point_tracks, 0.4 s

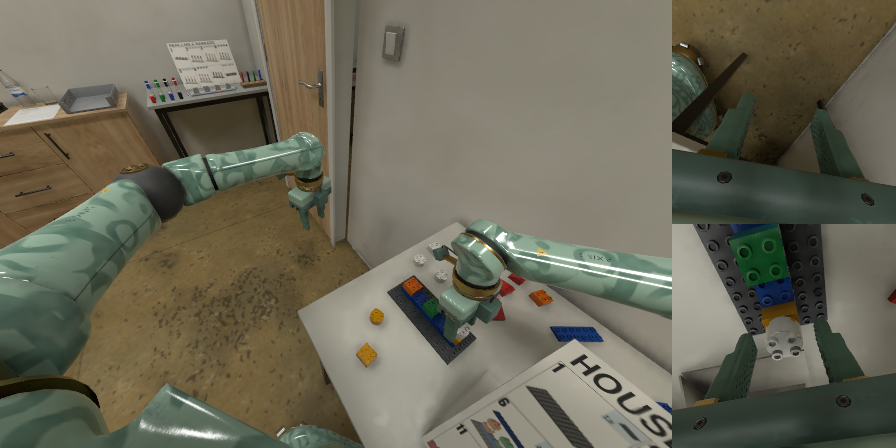R 256 211 462, 12 83 54, 85 -37 37, 52. L -64 -13 643, 1 70 72, 63 -56 54, 52. Base. Camera 1302, 0 -70 -71
0: (471.1, 285.9, 0.397)
1: (447.2, 334.9, 0.449)
2: (470.1, 316.2, 0.475)
10: (309.0, 184.0, 0.556)
11: (321.0, 211.7, 0.662)
12: (304.0, 225.4, 0.623)
base: (0.000, 0.000, 0.000)

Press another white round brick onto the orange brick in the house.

0: (472.7, 283.2, 0.391)
1: (448.2, 333.1, 0.444)
2: (471.2, 314.2, 0.470)
10: (308.9, 184.1, 0.557)
11: (321.0, 211.7, 0.662)
12: (304.0, 225.5, 0.624)
